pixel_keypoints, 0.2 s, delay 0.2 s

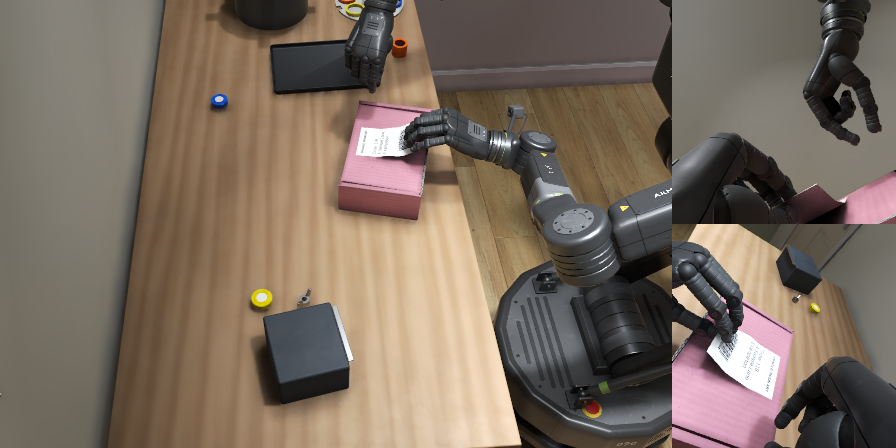R 75 -273 1376, 0 63 78, -35 73 -59, 5, tips 15 32 124, 16 61 125, 6 43 74, -10 40 66, -21 39 60. L 145 -165 1333, -87 17 47, 47 56 68, 0, tips 15 -45 123, 21 -56 125, 4 -58 124, -12 -54 121, -28 -56 109. Base. Camera 1836, 0 -63 -78

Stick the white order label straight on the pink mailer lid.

R539226493537299492534307494t500500500i500501500m500500500r500500500l500500500 L637345500t500495498i500506498m500502499r500500500l500500500 B500500500
